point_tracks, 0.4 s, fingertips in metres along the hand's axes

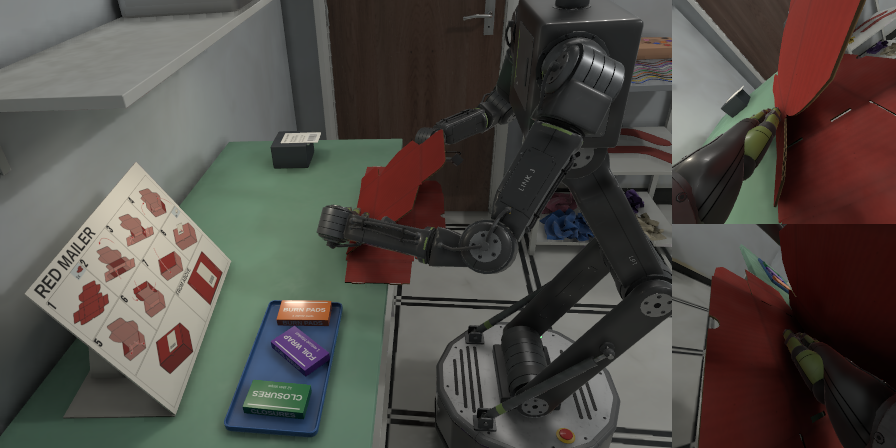R 169 -20 1395, -12 93 36, -69 18 -70, 30, tips 56 104 74, 27 144 97, 4 154 101, -18 145 97, -40 121 87. L 40 54 1243, 11 68 73, -5 74 -67, 28, tips 48 -106 74, 27 -144 97, 4 -153 102, -18 -145 97, -39 -121 88. Base. Camera 1517, -8 -84 -53
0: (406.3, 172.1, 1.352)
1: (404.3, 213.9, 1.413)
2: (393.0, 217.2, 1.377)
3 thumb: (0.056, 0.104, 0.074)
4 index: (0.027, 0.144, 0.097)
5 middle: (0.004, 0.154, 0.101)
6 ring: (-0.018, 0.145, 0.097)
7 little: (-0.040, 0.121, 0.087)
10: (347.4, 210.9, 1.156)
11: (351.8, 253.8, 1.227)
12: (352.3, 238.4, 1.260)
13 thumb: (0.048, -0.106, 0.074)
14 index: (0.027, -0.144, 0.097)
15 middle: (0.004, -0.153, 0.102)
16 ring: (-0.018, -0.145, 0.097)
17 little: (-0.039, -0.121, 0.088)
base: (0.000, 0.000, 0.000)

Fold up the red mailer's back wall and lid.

0: (405.4, 175.5, 1.356)
1: (404.0, 216.8, 1.415)
2: (395.9, 219.8, 1.391)
4 index: (0.027, 0.142, 0.098)
5 middle: (0.002, 0.137, 0.117)
6 ring: (-0.018, 0.144, 0.098)
7 little: (-0.040, 0.124, 0.084)
10: (348.9, 212.5, 1.159)
11: (352.7, 256.1, 1.228)
12: (353.3, 240.1, 1.262)
13 thumb: (0.050, -0.104, 0.077)
15 middle: (0.005, -0.153, 0.103)
16 ring: (-0.018, -0.145, 0.098)
17 little: (-0.040, -0.123, 0.085)
